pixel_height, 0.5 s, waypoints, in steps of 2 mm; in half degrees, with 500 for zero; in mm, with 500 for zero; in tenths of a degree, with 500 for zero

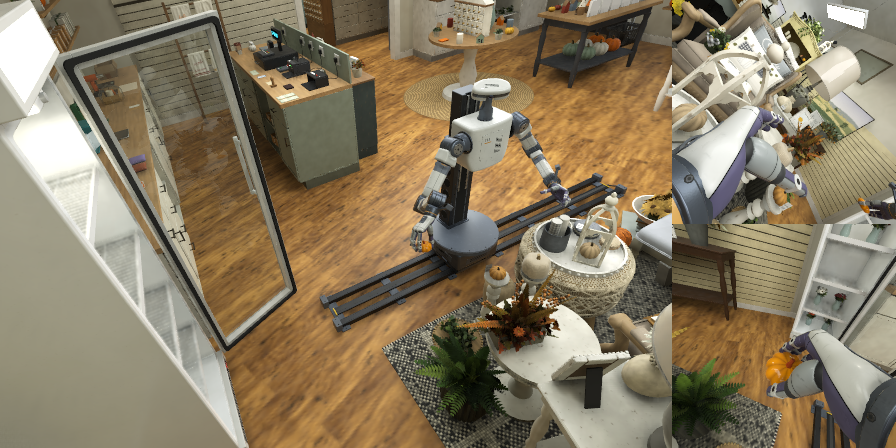R 266 1222 1240, 6 88 -47, -87 -18 -45, 59, tips 17 17 128, 24 88 128, 1 92 128, -19 80 123, -33 92 108. L 990 1283 1590, -79 -14 -60, -61 5 79, 96, tips 15 12 123, 21 -106 124, 4 -106 125, -13 -107 122, -28 -104 102. Base. Camera 1524, -8 64 76, 99 12 0

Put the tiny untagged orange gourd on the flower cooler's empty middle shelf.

R380234173494533502485t500518498i499492501m501494501r501498501l500502500 L552195121
